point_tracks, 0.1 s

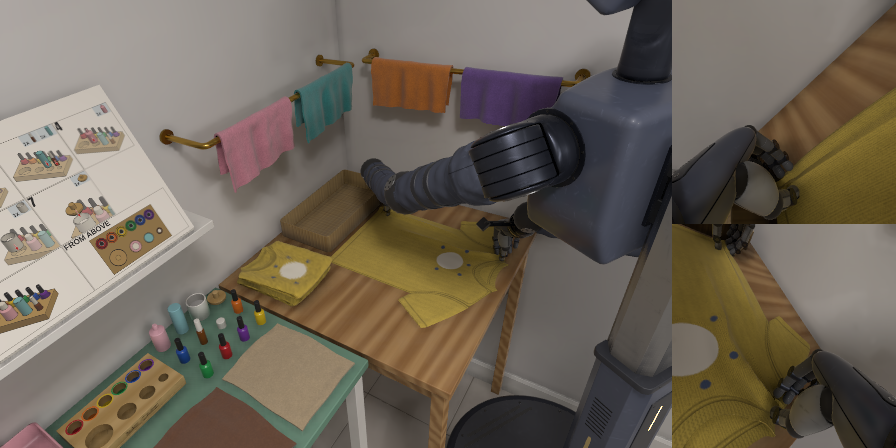R 451 79 1286, 8 80 59, 0 -59 80, 9, tips 15 32 125, 21 56 126, 4 56 125, -12 55 122, -28 59 110. L 177 -49 1505, 1 77 64, -55 53 -64, 17, tips 15 -27 124, 21 -60 126, 4 -58 125, -12 -59 122, -28 -63 110. Base. Camera 858, -8 -81 -58
0: (505.1, 216.4, 1.215)
1: (500.9, 255.2, 1.275)
2: (497.9, 248.4, 1.298)
3: (0.015, 0.032, 0.125)
4: (0.021, 0.056, 0.126)
5: (0.004, 0.056, 0.125)
6: (-0.012, 0.055, 0.122)
7: (-0.028, 0.059, 0.110)
10: (392.7, 176.7, 1.429)
11: (387.2, 210.9, 1.493)
12: (392.8, 204.9, 1.517)
13: (0.015, -0.027, 0.124)
14: (0.021, -0.060, 0.126)
15: (0.004, -0.058, 0.125)
16: (-0.012, -0.059, 0.122)
17: (-0.028, -0.063, 0.110)
base: (0.000, 0.000, 0.000)

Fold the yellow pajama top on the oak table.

0: (504.9, 217.0, 1.217)
1: (500.4, 254.8, 1.279)
2: (498.3, 250.1, 1.295)
3: (0.015, 0.038, 0.125)
4: (0.021, 0.050, 0.125)
5: (0.004, 0.051, 0.125)
6: (-0.012, 0.049, 0.122)
7: (-0.027, 0.053, 0.110)
10: (392.4, 177.8, 1.430)
11: (387.6, 211.3, 1.497)
12: (391.7, 206.9, 1.515)
13: (0.015, -0.032, 0.124)
14: (0.021, -0.054, 0.125)
15: (0.004, -0.053, 0.125)
16: (-0.012, -0.054, 0.122)
17: (-0.028, -0.057, 0.110)
